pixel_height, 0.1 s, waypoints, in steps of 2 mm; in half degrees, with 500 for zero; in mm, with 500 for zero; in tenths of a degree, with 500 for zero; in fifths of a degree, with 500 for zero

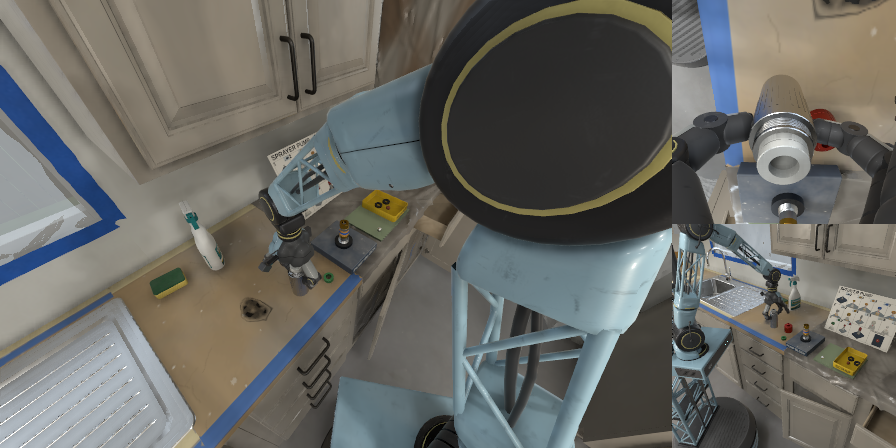R -113 606 409, 0 100 0, -77 0 64, 45, tips 0 -36 161, 30 107 170, 0 32 160, -30 107 170. Base. Head 10 44. Camera 1640, 0 70 72, 100 0 0

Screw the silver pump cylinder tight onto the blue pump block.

R302259538500461500486t500525486i500493504m500463478r500492505 B499500500
